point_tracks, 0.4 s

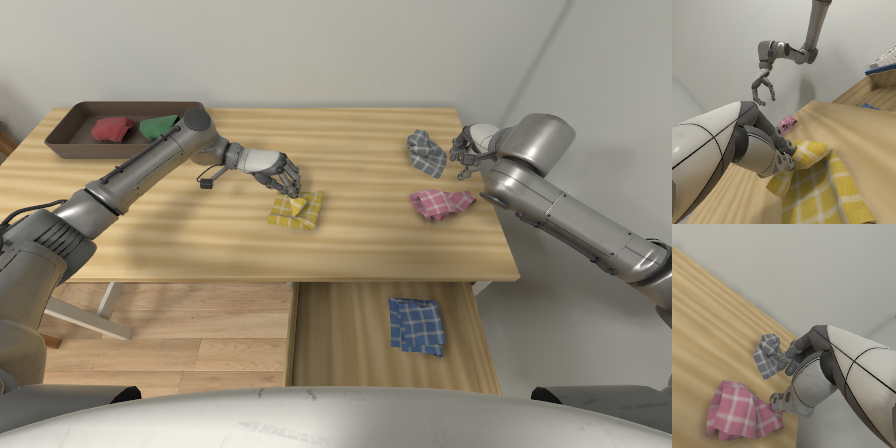R 289 -137 665, 0 41 91, 0 -91 41, 36, tips 14 25 134, 25 77 135, 7 77 135, -11 77 131. L -112 -83 732, 52 53 68, -85 21 48, 0, tips 17 -41 136, 26 -54 136, 8 -54 137, -11 -51 131. Base. Head 0 56. Camera 1459, 0 -56 -83
0: (482.9, 128.0, 0.555)
1: (460.6, 174.6, 0.654)
2: (456.4, 154.8, 0.676)
3: (0.014, 0.025, 0.134)
4: (0.025, 0.077, 0.135)
5: (0.007, 0.077, 0.135)
6: (-0.011, 0.077, 0.131)
10: (259.2, 159.0, 0.651)
11: (288.6, 191.7, 0.737)
12: (294.7, 189.6, 0.727)
13: (0.017, -0.041, 0.136)
14: (0.026, -0.054, 0.136)
15: (0.008, -0.054, 0.137)
16: (-0.011, -0.051, 0.131)
base: (0.000, 0.000, 0.000)
head: (0.001, 0.976)

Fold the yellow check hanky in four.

0: (483.0, 128.0, 0.556)
1: (460.7, 174.6, 0.654)
2: (456.5, 154.9, 0.676)
4: (0.025, 0.076, 0.135)
5: (0.007, 0.076, 0.135)
10: (256.7, 160.7, 0.656)
11: (286.7, 192.7, 0.742)
12: (292.7, 190.6, 0.732)
13: (0.019, -0.061, 0.129)
14: (0.023, -0.044, 0.132)
15: (0.006, -0.047, 0.133)
16: (-0.011, -0.052, 0.131)
